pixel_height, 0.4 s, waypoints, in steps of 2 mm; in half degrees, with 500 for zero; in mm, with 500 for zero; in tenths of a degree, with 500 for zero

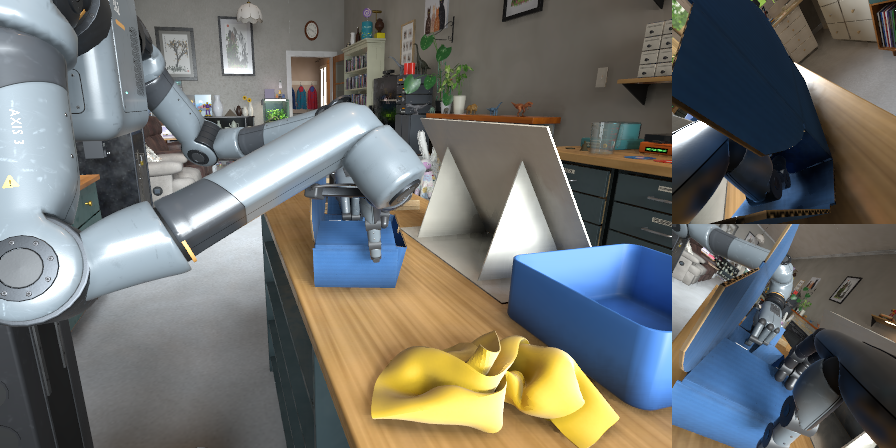R 65 192 663, 5 88 47, 15 -47 87, 59, tips 13 -14 121, 25 62 124, 6 61 124, -18 111 119. L 23 255 872, 1 100 -9, -20 9 97, 0, tips 16 -44 105, 25 -57 108, 6 -45 63, -14 -43 56. Base. Camera 1096, 0 27 96, 100 1 0

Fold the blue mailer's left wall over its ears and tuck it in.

R374228448484509508499t500501500i500500501m500502501r500500500 L346228419500500500500t508481486i499519486m500500500r500500501 B500500500
